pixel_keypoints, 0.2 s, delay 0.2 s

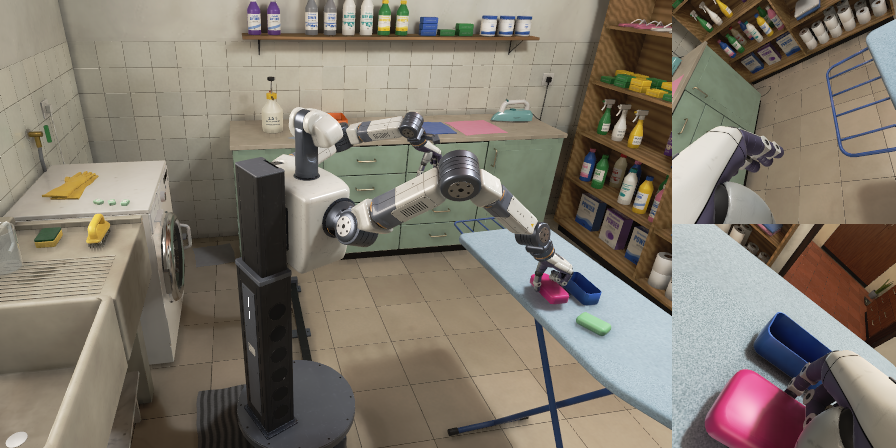R 635 186 1447, -2 89 46, 99 -6 16, 36, tips 15 11 124, 15 82 125, 6 44 63, -10 42 56, -22 42 51. L 349 -188 1811, -3 89 46, -80 26 -54, 96, tips 15 12 123, 21 -106 124, 4 -106 125, -13 -107 122, -28 -104 102. Base. Camera 1731, 2 -89 -46

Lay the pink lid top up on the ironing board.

R717550508702602508715599507t500513499i501488499m500500500r500500500l501499501 L595377500 B500500500
